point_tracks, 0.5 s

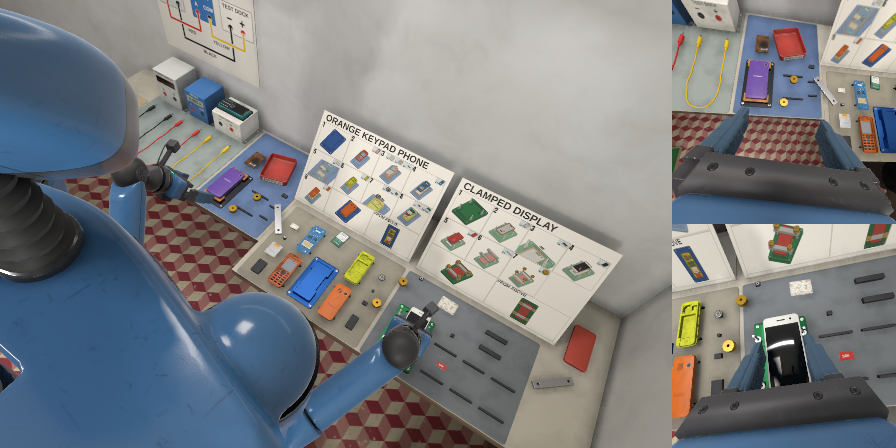R 194 257 1070, 30 3 95, 84 46 -28, 54. L -376 -96 1148, 35 7 94, 77 54 -33, 94. Base. Camera 1879, 8 -60 -80
0: (405.8, 336.5, 0.956)
1: (399.6, 317.8, 1.080)
2: (426.1, 333.6, 1.060)
10: (162.6, 179.5, 1.036)
11: (209.3, 198.2, 1.129)
12: (181.0, 176.4, 1.167)
base: (0.000, 0.000, 0.000)

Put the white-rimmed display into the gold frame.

0: (399.8, 340.6, 0.987)
1: (395.7, 322.5, 1.111)
2: (418.6, 336.4, 1.092)
10: (162.8, 179.5, 1.036)
11: (209.5, 198.2, 1.129)
12: (181.2, 176.4, 1.167)
